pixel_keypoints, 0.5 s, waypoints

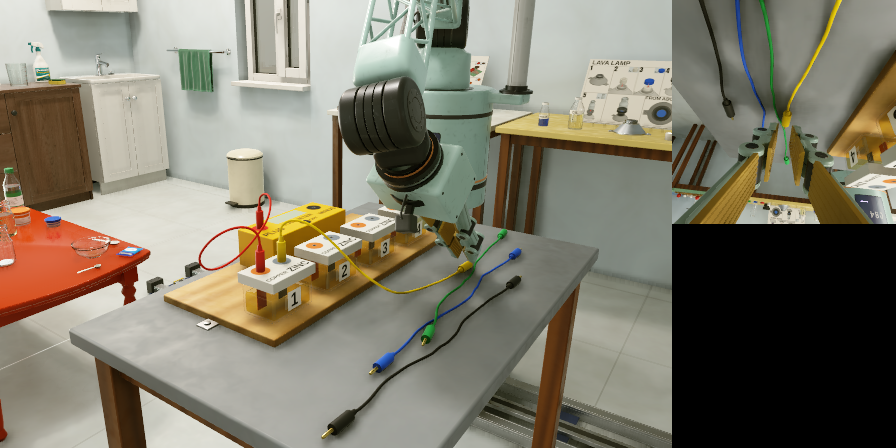R 211 36 940, 46 49 74, -76 -21 61, 19. Camera 388, 0 -95 -32

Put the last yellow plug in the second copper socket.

R601494509635551507614543507
